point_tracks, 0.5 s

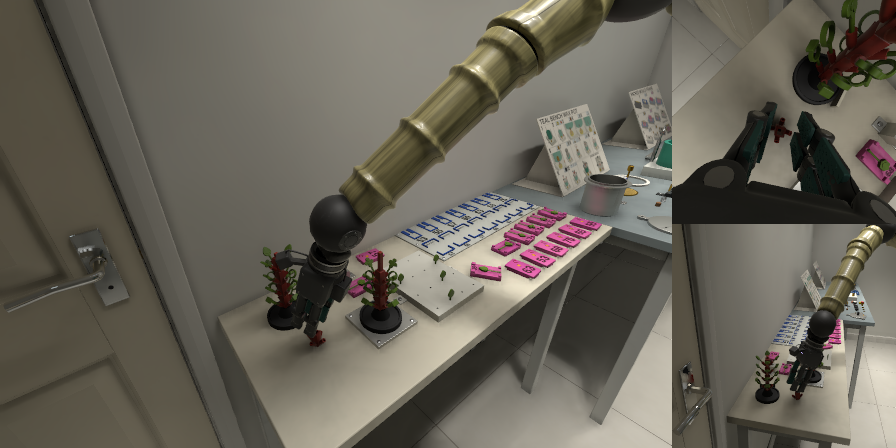R -50 179 612, -23 78 58, 46 -44 77, 30. Camera 506, -7 -89 -46
0: (322.1, 272.9, 0.542)
1: (302.2, 324.6, 0.593)
2: (315.8, 307.2, 0.632)

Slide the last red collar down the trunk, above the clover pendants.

0: (322.9, 282.9, 0.553)
1: (303.3, 332.9, 0.604)
2: (316.7, 315.3, 0.642)
